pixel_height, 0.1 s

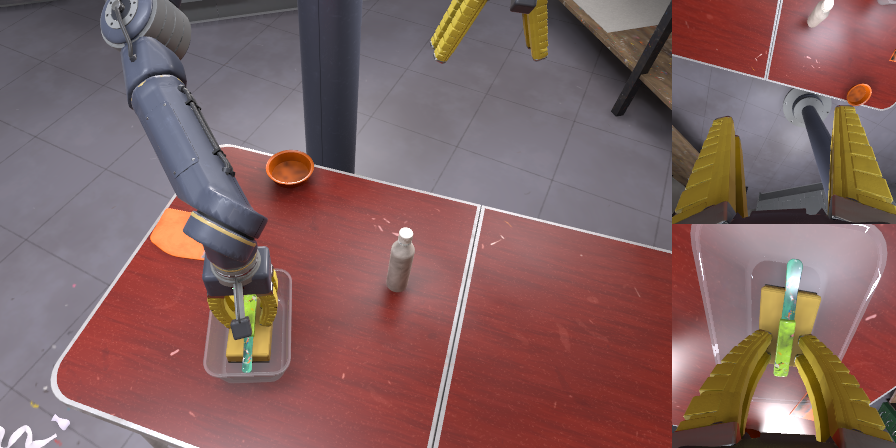R -139 742 392, -1 100 0, -100 -1 -6, 32. L 219 425 642, 0 100 0, -100 0 -5, 110. Camera 778, 0 79 61, 100 0 0

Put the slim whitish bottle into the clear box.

R248311041500500500499
